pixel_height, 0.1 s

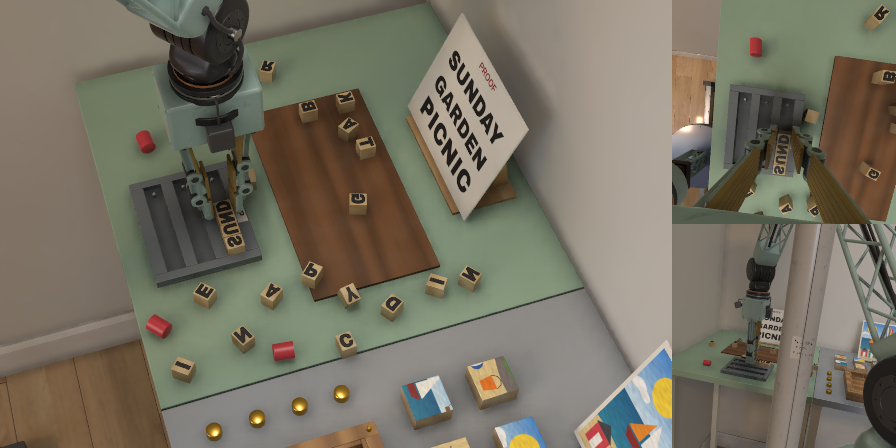R -143 1231 924, 0 100 0, 95 0 32, 29. Camera 1274, 1 81 58, 100 -1 0

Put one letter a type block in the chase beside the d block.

R220184068500499500505
